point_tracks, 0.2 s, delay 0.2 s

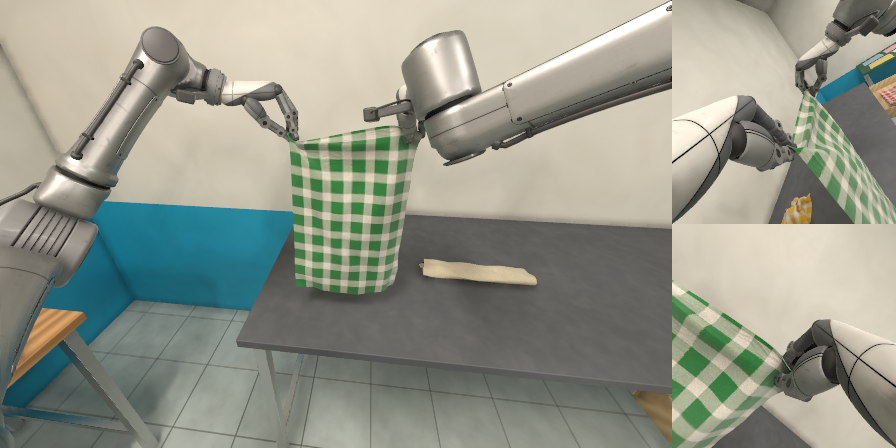R 150 -179 555, 20 45 87, 0 -89 46, 0, tips 18 49 132, 25 60 135, 7 58 134, -11 55 131. L -102 -191 580, 49 67 56, -82 56 4, 0, tips 19 -51 134, 27 -60 137, 6 -55 136, -12 -52 131. Base. Head 6 30. Camera 1414, 0 -86 -50
0: (409.7, 83.8, 0.451)
1: (408.1, 139.9, 0.550)
2: (406.9, 132.8, 0.559)
3: (0.018, 0.049, 0.132)
4: (0.025, 0.060, 0.135)
5: (0.007, 0.058, 0.134)
6: (-0.011, 0.055, 0.131)
10: (250.8, 80.8, 0.513)
11: (284.0, 137.1, 0.580)
12: (291.5, 131.7, 0.579)
13: (0.019, -0.051, 0.134)
14: (0.027, -0.060, 0.137)
15: (0.006, -0.055, 0.136)
16: (-0.012, -0.052, 0.131)
base: (0.000, 0.000, 0.000)
head: (0.105, 0.524)

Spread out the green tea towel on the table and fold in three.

0: (406.9, 87.2, 0.493)
1: (405.5, 137.2, 0.595)
2: (404.4, 130.3, 0.603)
3: (0.020, 0.070, 0.122)
4: (0.022, 0.044, 0.128)
5: (0.006, 0.052, 0.131)
6: (-0.011, 0.055, 0.132)
10: (258.0, 84.2, 0.553)
11: (290.0, 134.6, 0.625)
12: (296.6, 129.1, 0.625)
13: (0.020, -0.066, 0.128)
14: (0.022, -0.045, 0.131)
15: (0.006, -0.049, 0.133)
